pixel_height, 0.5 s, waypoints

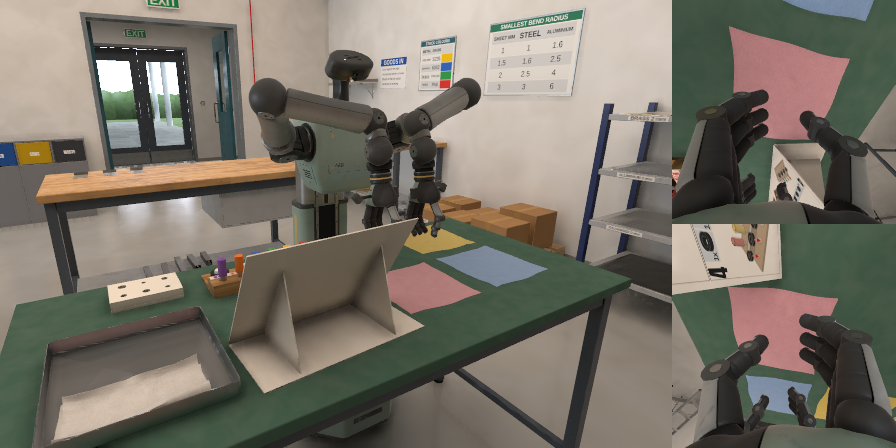R 135 375 1092, 9 99 -12, -59 15 80, 36, tips 0 -28 145, 23 26 147, 0 26 146, -23 26 147. L 266 383 1159, 8 99 -10, 58 -13 -80, 36, tips 0 28 145, 23 -26 147, 0 -26 147, -23 -26 147. Base. Camera 537, 0 30 95, 100 0 0

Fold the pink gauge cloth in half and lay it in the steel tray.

R408253106508510506501t500501499i500500500m500499500r500500500 L456261080512511507499t500499501i500499500m500500500r500500500
